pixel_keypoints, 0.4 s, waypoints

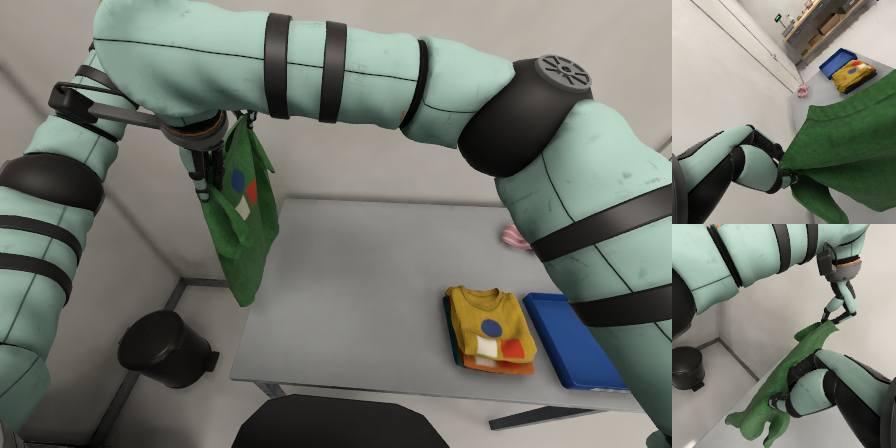R -188 -47 366, -21 80 56, -8 -58 81, 0, tips 14 33 105, 19 43 105, 3 40 106. L -181 -212 523, 1 64 77, -95 24 -20, 0, tips 13 -33 105, 22 -40 105, 2 -38 106. Base. Camera 672, 0 -68 -73

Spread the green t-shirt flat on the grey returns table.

R365326515370460507376449516t501518493i498487494m500494496 L395252512409352509418349509t502483493i495510496m502506497
